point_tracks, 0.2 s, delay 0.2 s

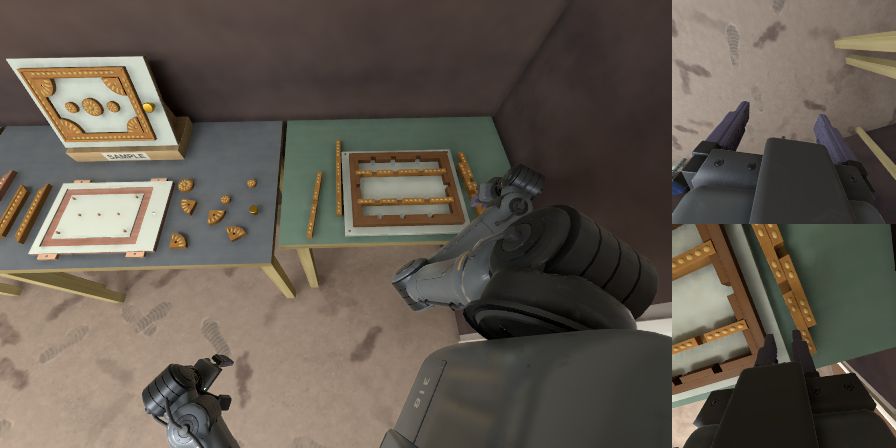R 459 -69 854, 3 16 99, 99 12 -5, 24. L -319 409 702, 0 44 90, 54 -76 37, 94. Base. Head -58 64. Camera 1637, 0 -44 -90
0: (500.4, 191.1, 0.736)
1: (471.6, 200.6, 0.855)
2: (485.8, 202.1, 0.853)
10: (191.1, 383.5, 0.594)
11: (228.1, 358.4, 0.723)
12: (197.4, 400.8, 0.681)
base: (0.000, 0.000, 0.000)
head: (-1.005, 1.116)

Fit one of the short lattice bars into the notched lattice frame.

0: (514.4, 204.7, 0.741)
1: (481.5, 212.1, 0.859)
2: (494.8, 210.7, 0.861)
10: (191.4, 383.4, 0.594)
11: (228.3, 358.3, 0.723)
12: (197.7, 400.7, 0.681)
